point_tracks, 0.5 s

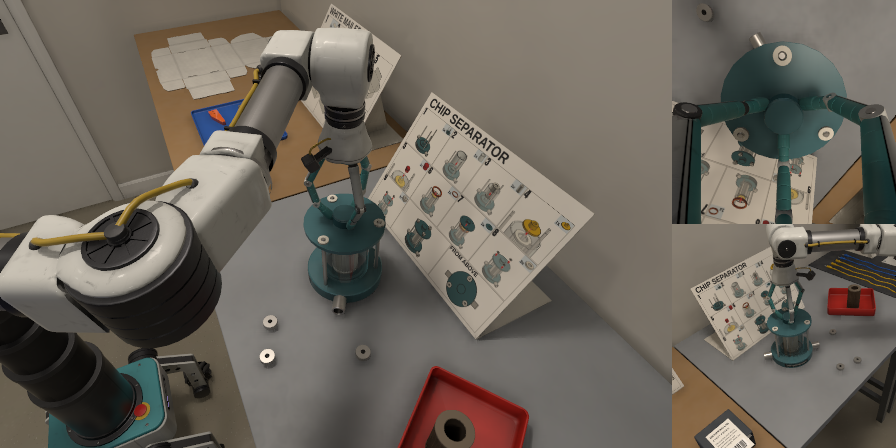R 16 -16 755, 1 69 72, -36 -67 65, 37, tips 0 -25 198, 22 12 198, -21 12 198. Base. Camera 705, -1 -70 -72
0: (343.7, 162.4, 0.669)
1: (349.7, 224.7, 0.737)
2: (338.0, 204.6, 0.774)
3: (0.000, -0.025, 0.198)
4: (0.022, 0.012, 0.198)
5: (-0.021, 0.012, 0.198)
base: (0.000, 0.000, 0.000)

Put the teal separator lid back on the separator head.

0: (345.0, 160.9, 0.667)
1: (349.0, 220.9, 0.740)
2: (340.3, 206.0, 0.767)
3: (0.000, 0.006, 0.188)
4: (-0.017, -0.013, 0.179)
5: (0.017, -0.012, 0.180)
